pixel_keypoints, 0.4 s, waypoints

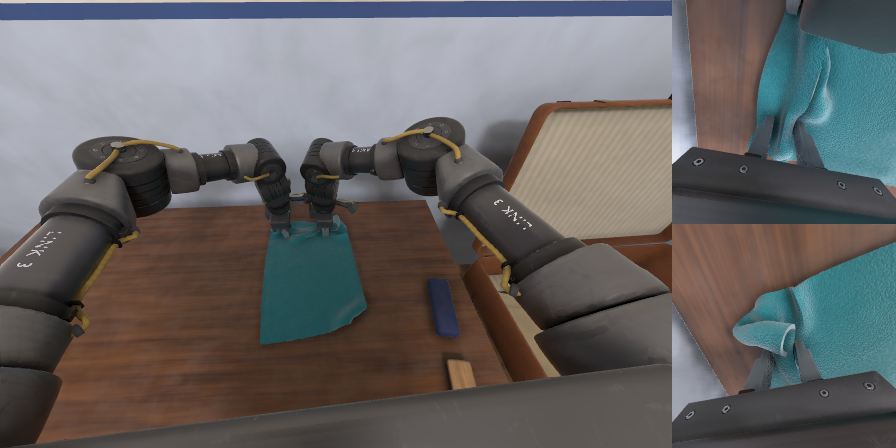R -35 13 748, -1 55 84, 4 84 -55, 30. L -162 17 744, 0 55 83, 4 83 -55, 29. Base. Head -6 49. Camera 710, 0 -66 -75

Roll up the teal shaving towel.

R487465516489496502489510504 L444467515450513504451499501 B500500500 E502500
